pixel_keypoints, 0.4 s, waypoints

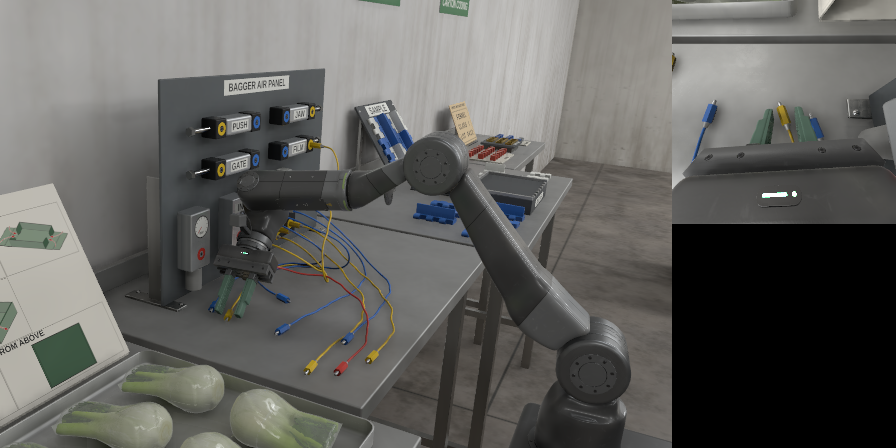R -199 159 1230, -26 86 -44, -95 -15 28, 30. Base. Camera 538, 6 -95 -29

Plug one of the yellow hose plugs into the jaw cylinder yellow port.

R414540500399625503389622496 B500500500
